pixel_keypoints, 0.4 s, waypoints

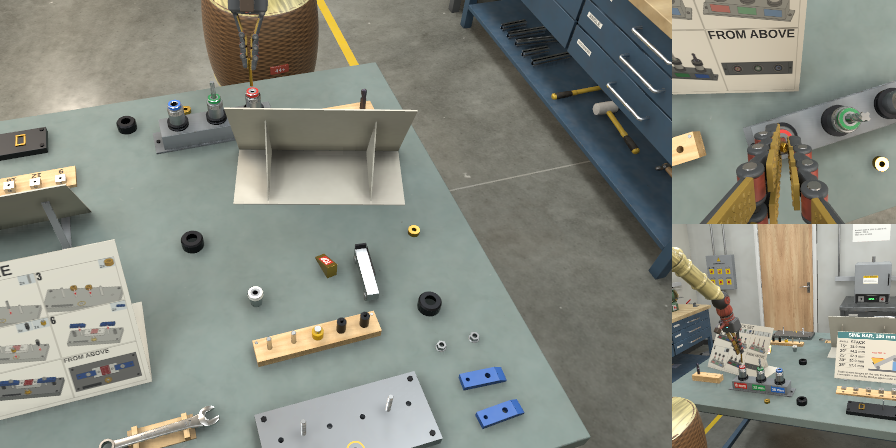R -214 -405 1551, -5 85 53, -100 -1 -7, 6. Base. Camera 1146, 4 -64 -76

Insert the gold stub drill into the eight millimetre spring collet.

R413183502418257502410257502
